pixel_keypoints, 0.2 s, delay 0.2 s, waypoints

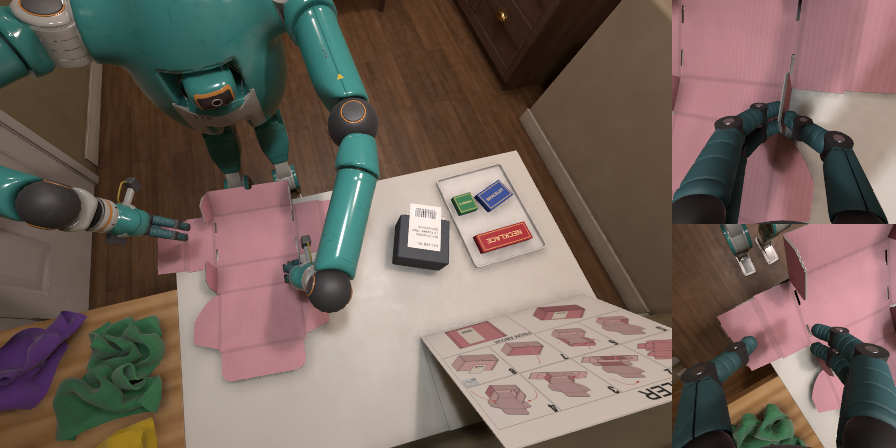R -375 14 672, 22 18 96, 96 11 -25, 60, tips 0 -39 146, 12 38 147, -12 38 147. L -82 102 711, -31 -2 95, 94 -16 30, 0, tips 0 7 145, 12 -7 146, -12 -8 146. Base. Camera 751, 0 -36 -93

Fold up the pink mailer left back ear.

R275501523321502519341518505t500500500i500500500m500500500 L476577501469561501461564501t500481489i500515493m500515493 B500500500
